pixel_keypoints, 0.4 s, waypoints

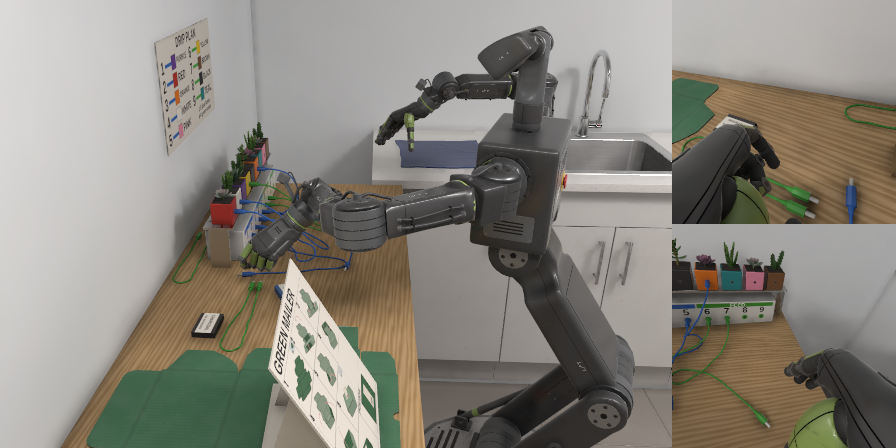R 175 -238 1896, -27 96 8, -77 -26 58, 96, tips 15 -12 123, 21 106 124, 4 106 125, -13 107 122, -28 104 102. L -178 93 1486, -27 70 66, 75 -28 60, 33, tips 15 -13 109, 16 -80 110, 7 -43 74, -10 -40 66, -21 -39 60. Base. Camera 764, -1 -91 -41

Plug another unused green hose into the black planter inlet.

R568321500t500500500i500500500r500500500 L418526513419572512400583512t500500499i500500500m500499499r500500499l500500499 B500500500
